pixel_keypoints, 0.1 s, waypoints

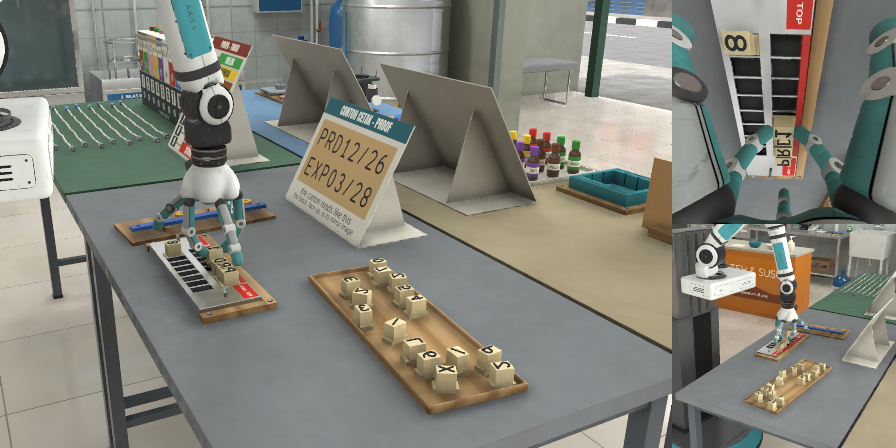R -218 36 1290, -2 94 34, 91 16 -39, 155, tips 0 -119 127, 112 -36 129, 12 16 148, -69 95 130, -20 -7 149. Base. Camera 530, 0 -94 -34

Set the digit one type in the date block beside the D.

R375440502339524502418550503t500500500i500500500m498499499r500500501l502501498 B500500500
